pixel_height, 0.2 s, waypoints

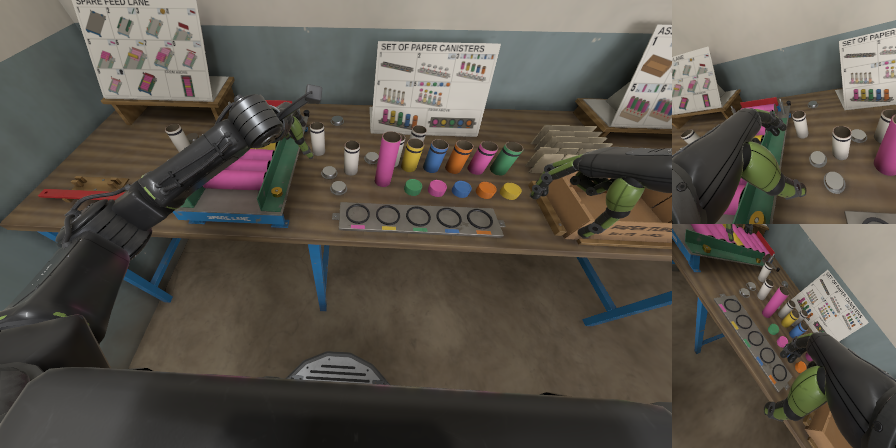R 366 314 249, 0 100 0, -37 0 93, 70, tips 15 4 124, 24 89 125, 6 90 125, -10 40 66, -21 39 59. L -79 379 523, 35 89 30, 30 20 -93, 83, tips 15 2 125, 24 -96 125, 7 -96 125, -10 -40 66, -21 -39 60. Base. Head 3 55. Camera 607, 0 82 57, 100 0 0

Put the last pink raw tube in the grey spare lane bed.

R562208293500500500501t500500500i500501500m500500500r500500500l500500500 L321137221501497482501t500501500i500500501m500500500r500500499l500500499 B500500500
